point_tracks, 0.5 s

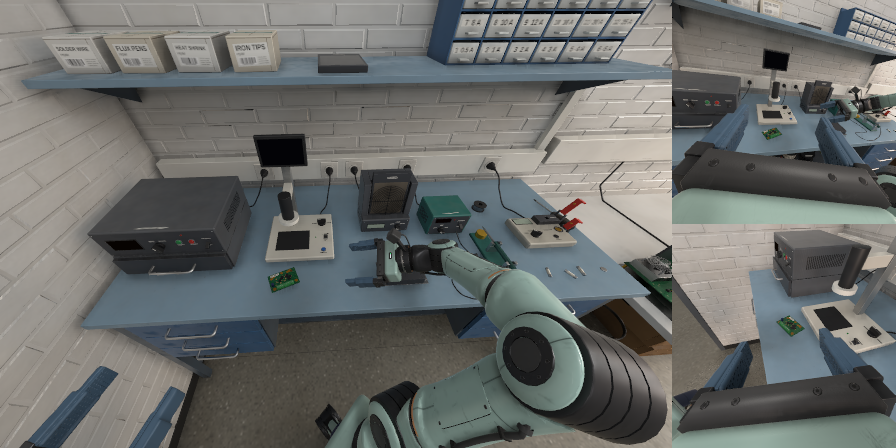R 46 108 606, -90 16 42, 13 -81 58, 94. L -254 210 283, 21 -64 74, 98 15 -14, 94. Camera 703, 0 -71 -70
0: (396.9, 259.0, 0.556)
1: (350.2, 283.3, 0.573)
2: (353.7, 244.8, 0.639)
10: (13.5, 553.7, 0.194)
11: (173.7, 401.4, 0.275)
12: (97.0, 377.9, 0.291)

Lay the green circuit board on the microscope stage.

0: (347.3, 249.1, 0.655)
1: (316.5, 282.2, 0.657)
2: (312.2, 249.7, 0.728)
10: (13.5, 553.5, 0.194)
11: (173.7, 401.3, 0.275)
12: (97.1, 377.8, 0.291)
